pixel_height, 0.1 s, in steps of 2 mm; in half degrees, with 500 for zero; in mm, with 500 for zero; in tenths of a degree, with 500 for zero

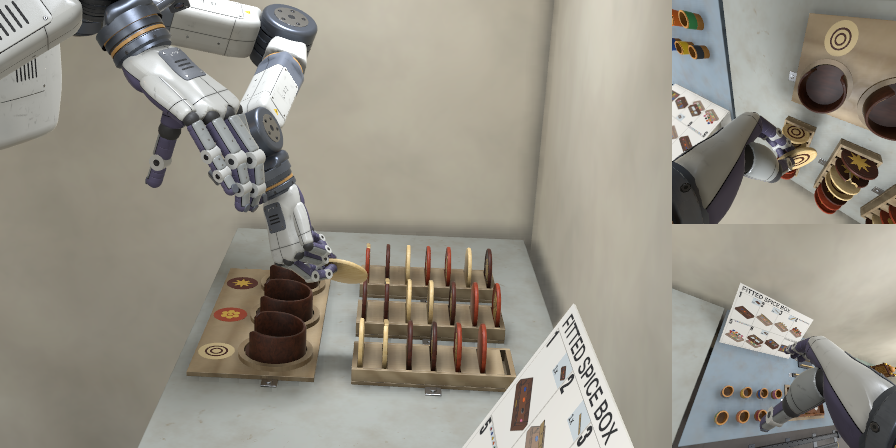R -123 294 938, 0 100 0, 90 0 -44, 96, tips 15 -12 123, 21 106 124, 4 106 125, -13 107 122, -28 104 102. L -2 547 1369, 71 59 40, 17 -68 71, 2, tips 15 -36 124, 24 -53 126, 6 -54 125, -10 -42 56, -22 -41 51. Base. Camera 1511, 1 33 94, 100 -2 0

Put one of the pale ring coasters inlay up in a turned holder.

R203184608 L294269475524539499498t502485495i498508497m499507497r500500500l501501501 B500500500
